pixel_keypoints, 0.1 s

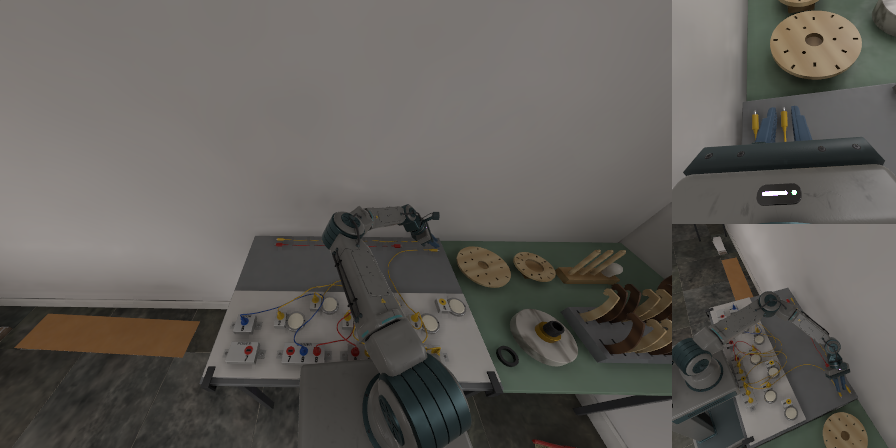R 427 80 963, 74 51 44, -6 70 -71, 21. Base. Camera 784, 0 -72 -69

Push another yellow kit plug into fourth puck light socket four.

R581510517595525515597536515
